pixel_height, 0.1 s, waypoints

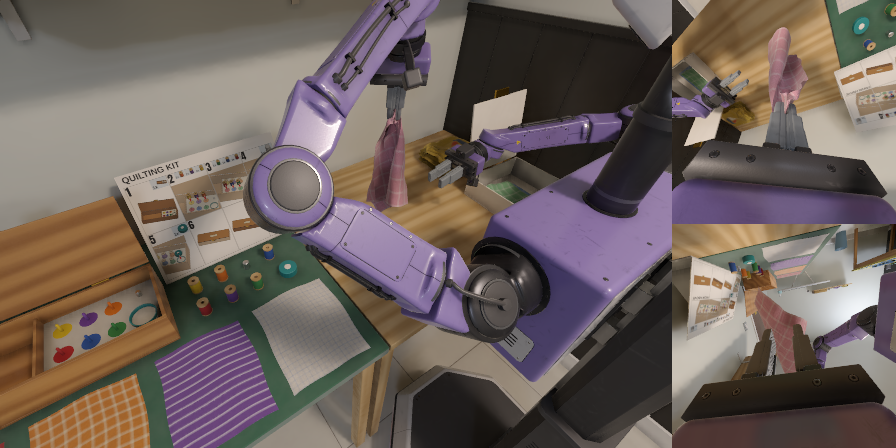R 258 502 728, -81 17 -55, 56 0 -83, 26. L 107 269 622, 4 95 31, -99 0 13, 3. Base. Camera 717, -1 67 74, 100 2 0

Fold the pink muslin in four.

R437178214501500499500 L393109449500500500501 B500500500
